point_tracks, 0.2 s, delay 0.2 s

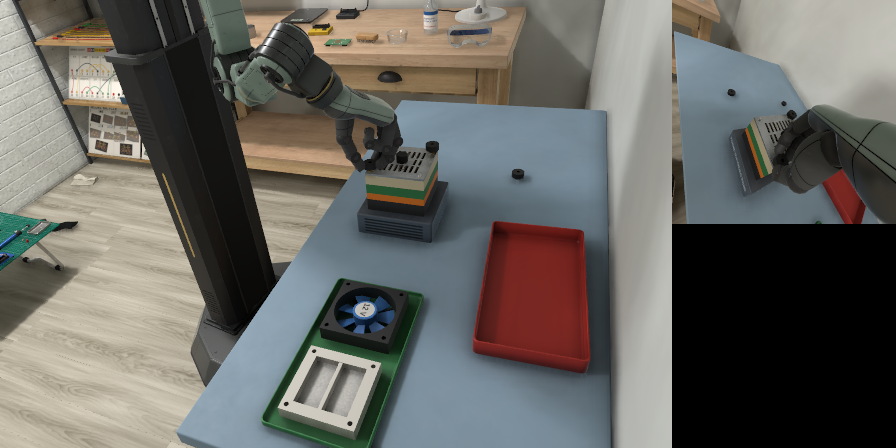R 61 -118 931, 12 79 60, 95 -27 17, 15, tips 19 39 148, 31 73 149, 8 74 149, -14 52 68. Camera 623, -12 -79 -60
0: (362.3, 98.3, 0.860)
1: (358.8, 161.7, 0.928)
2: (376.7, 157.0, 0.934)
3: (0.019, 0.039, 0.148)
4: (0.031, 0.073, 0.149)
5: (0.008, 0.074, 0.149)
6: (-0.014, 0.052, 0.068)

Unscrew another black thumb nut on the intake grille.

0: (362.6, 98.3, 0.860)
1: (358.1, 160.0, 0.934)
2: (378.1, 158.5, 0.930)
3: (0.019, 0.038, 0.148)
4: (0.031, 0.074, 0.148)
5: (0.009, 0.075, 0.149)
